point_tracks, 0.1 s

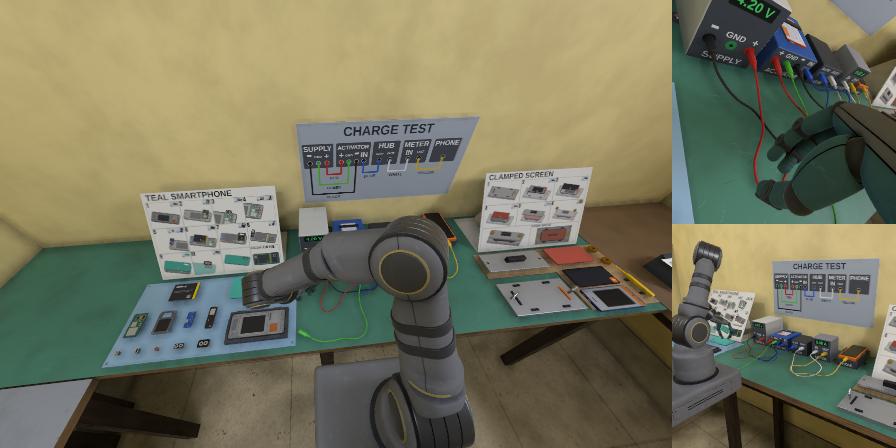R -92 203 646, -1 70 72, 71 -50 50, 17, tips 13 25 104, 20 55 105, 5 54 105. Base. Head -6 44. Camera 690, 0 -72 -70
0: (299.0, 271.0, 0.559)
1: (298.1, 297.7, 0.637)
2: (308.1, 289.4, 0.655)
3: (0.013, 0.025, 0.104)
4: (0.020, 0.055, 0.105)
5: (0.005, 0.054, 0.105)
base: (0.000, 0.000, 0.000)
head: (-0.101, 0.769)

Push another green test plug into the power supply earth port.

0: (298.6, 286.1, 0.531)
1: (298.7, 313.9, 0.604)
2: (307.6, 303.1, 0.626)
